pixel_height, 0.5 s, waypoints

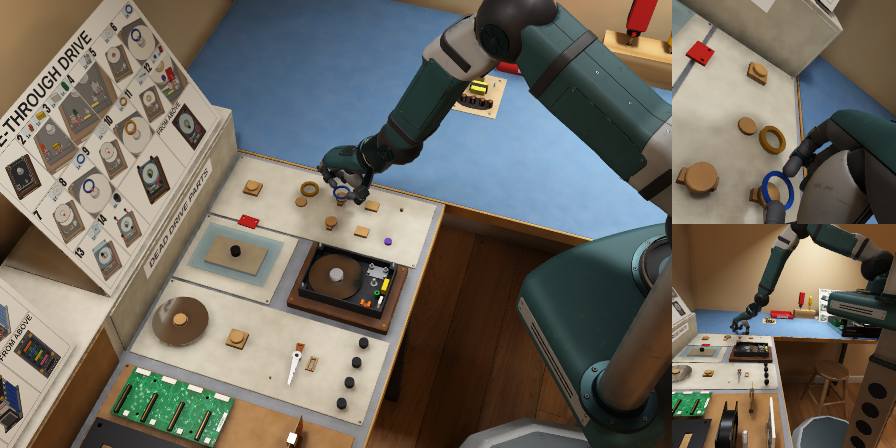R 11 1123 959, 0 100 0, -73 0 68, 16, tips 17 24 107, 17 67 108, 6 43 68. Base. Camera 1145, 0 79 62, 100 0 0

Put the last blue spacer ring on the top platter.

R340207041500492500485t500502499i501495498m500501497 B500500500
